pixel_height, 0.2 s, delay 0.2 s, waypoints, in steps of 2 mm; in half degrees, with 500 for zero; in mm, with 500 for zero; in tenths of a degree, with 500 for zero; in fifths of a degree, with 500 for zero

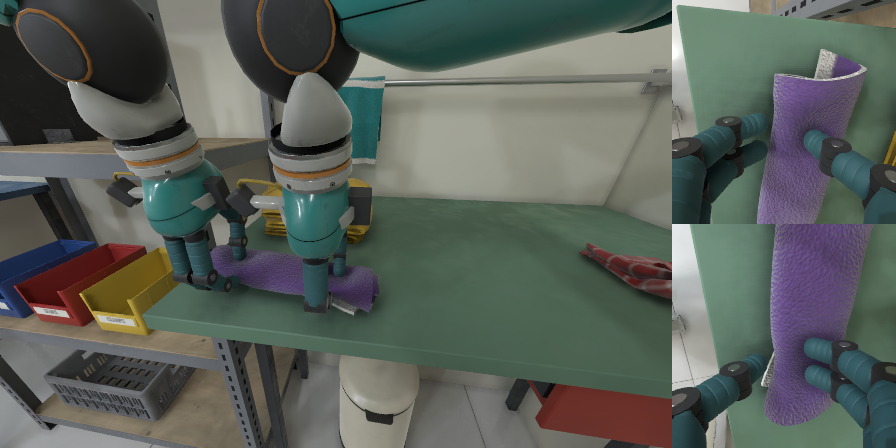R -10 177 224, 5 95 30, 12 -30 95, 28, tips 0 -21 145, 12 23 146, -12 24 146. L -143 175 258, 6 95 30, 15 -30 94, 27, tips 0 24 145, 12 -20 147, -12 -20 147. Base. Head 0 24. Camera 1074, 0 41 91, 100 0 0

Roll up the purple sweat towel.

R327283447496500501497t500500500i500498501m500496501 L229265449495500501497t500497500i500500500m500500500 B500500500
